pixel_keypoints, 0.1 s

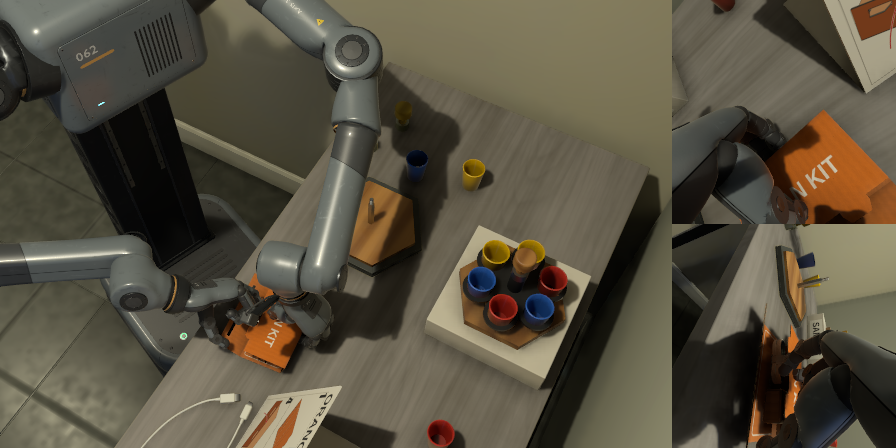R -163 180 1373, 45 77 45, 77 -59 23, 45, tips 16 5 121, 27 87 123, 6 44 75, -13 41 67. L -81 178 1380, -40 21 89, -80 -56 -22, 50, tips 17 -15 123, 27 -82 125, 6 -81 124, -16 -80 121. Camera 1307, -2 -52 -86

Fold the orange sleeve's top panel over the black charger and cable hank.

R371576499390669499422633500t500500500i500502499m500500500r500500500 L477637501437633501467663500t500502501i500503500m500501500r500500500
